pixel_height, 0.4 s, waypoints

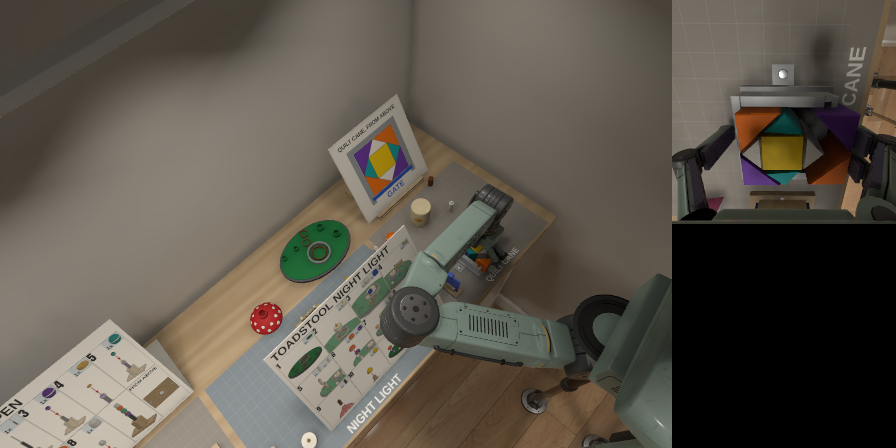R 265 1105 539, 0 100 0, 69 0 -72, 114. Base. Camera 1119, -10 86 51, 99 11 0

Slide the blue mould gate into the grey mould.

R467245013500500500499 B500500500
